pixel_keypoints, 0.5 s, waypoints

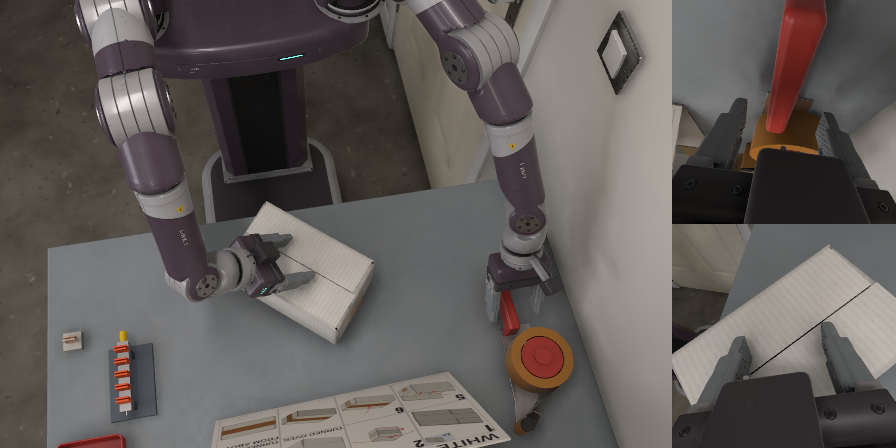R -73 62 1174, 64 -7 77, 51 78 -35, 71. L 320 151 1205, 8 78 63, 98 -17 9, 70. Base. Camera 1205, 1 -42 -91

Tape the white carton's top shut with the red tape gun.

R409563505446522505471582505 L680573518687640515661647518 B500500500
